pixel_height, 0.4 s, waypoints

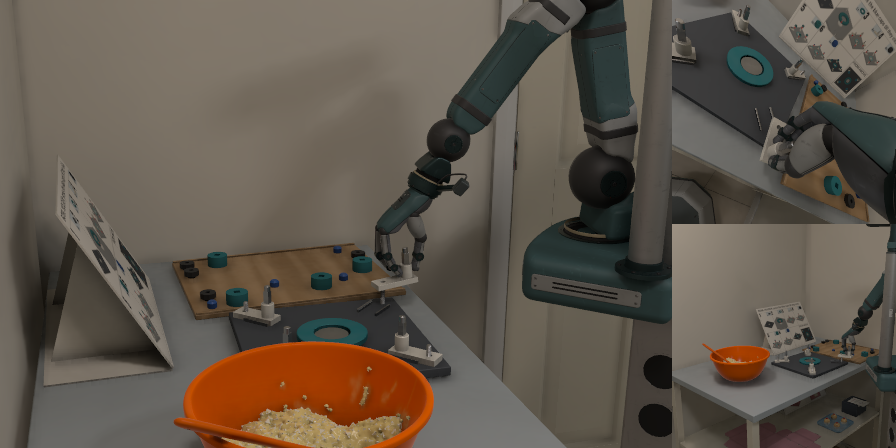R 123 523 1501, 17 98 2, -98 18 -12, 15, tips 15 31 124, 24 62 126, 6 60 125. Base. Camera 606, 0 28 96, 100 0 0

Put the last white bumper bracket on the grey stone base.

R404270073500500500485t501504499i499496499m500498500 B500500500
